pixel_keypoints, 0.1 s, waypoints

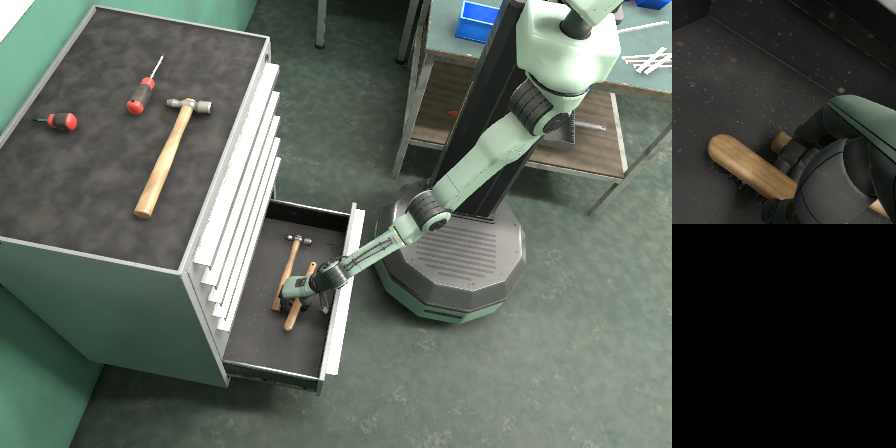R -139 283 1715, -6 61 79, -97 -22 9, 24, tips 19 32 149, 27 76 150, 5 74 150, -16 73 145. Camera 1816, 8 -52 -85

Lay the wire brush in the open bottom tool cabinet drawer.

R458597502463624502454621501t501526492i500485495m500494498r500496498
